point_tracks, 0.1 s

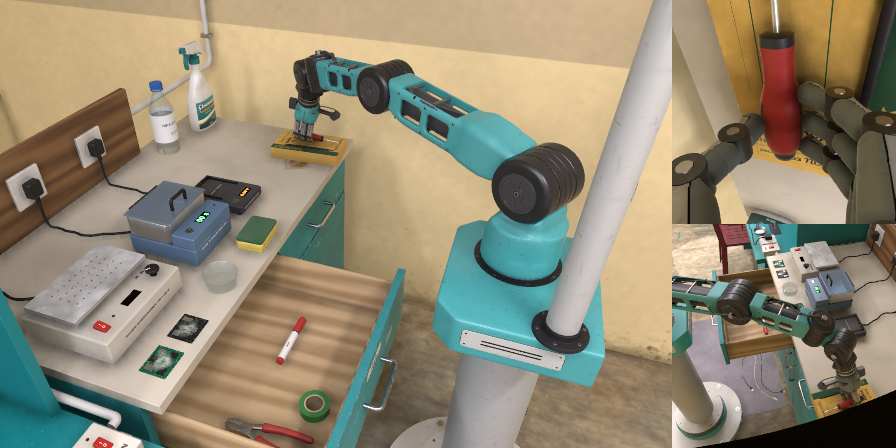R -87 -268 1548, -10 54 83, -27 79 -55, 22, tips 0 -19 122, 19 15 123, 0 17 123, -19 15 123. Camera 921, 0 -81 -59
0: (307.5, 101.3, 1.448)
1: (307.2, 126.4, 1.559)
2: (302.9, 136.4, 1.536)
3: (0.000, -0.019, 0.122)
4: (0.019, 0.015, 0.123)
5: (0.000, 0.017, 0.123)
6: (-0.019, 0.015, 0.123)

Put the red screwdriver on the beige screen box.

0: (307.5, 100.5, 1.446)
1: (307.2, 125.7, 1.558)
2: (302.9, 135.7, 1.535)
4: (0.019, 0.016, 0.123)
5: (0.000, 0.018, 0.123)
6: (-0.019, 0.016, 0.123)
